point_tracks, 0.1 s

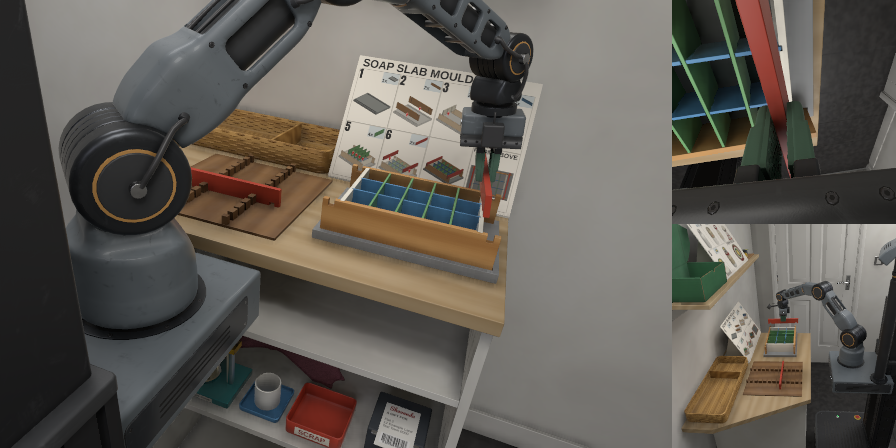R 256 -90 804, 2 89 45, 97 9 -21, 9. Base. Camera 415, 11 -88 -46
0: (493.8, 100.0, 0.749)
1: (475.7, 170.1, 0.807)
2: (493.5, 171.2, 0.801)
base: (0.000, 0.000, 0.000)

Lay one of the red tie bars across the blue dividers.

0: (505.9, 112.9, 0.758)
1: (491.0, 181.9, 0.814)
2: (503.4, 182.8, 0.808)
